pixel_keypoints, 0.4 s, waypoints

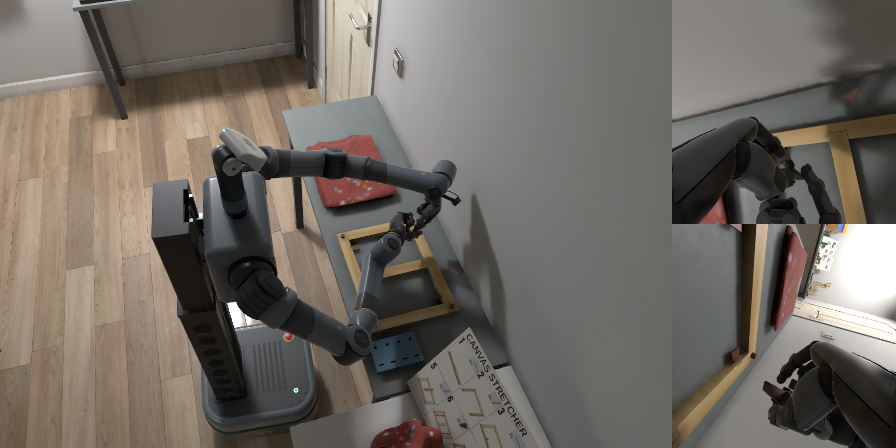R 269 11 1832, 83 -1 56, -37 -75 54, 18, tips 17 22 123, 26 70 125, 6 44 75, -13 40 67. L 283 2 1836, -59 76 28, -44 -1 -90, 0, tips 17 -37 123, 24 -52 124, 6 -44 65, -13 -42 58. Base. Camera 1575, 2 -61 -79

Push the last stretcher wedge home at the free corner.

R550504500580508501576499498t500504500i500496500m500500500r500500500 L604459500t502495499i499505498m500500500r500500500 B500500500
